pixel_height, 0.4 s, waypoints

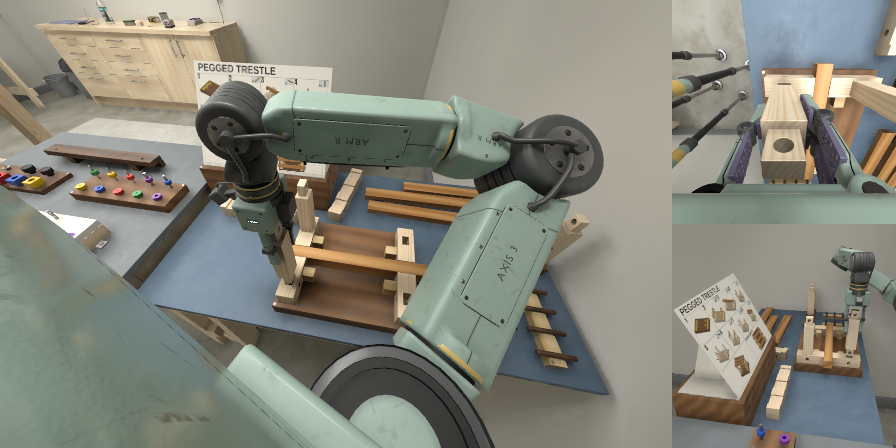R -113 362 258, 0 100 0, 18 0 98, 39. Base. Head 31 49. Camera 574, 0 75 66, 100 0 0

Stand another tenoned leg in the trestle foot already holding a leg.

R278247208501500500489 B500500500
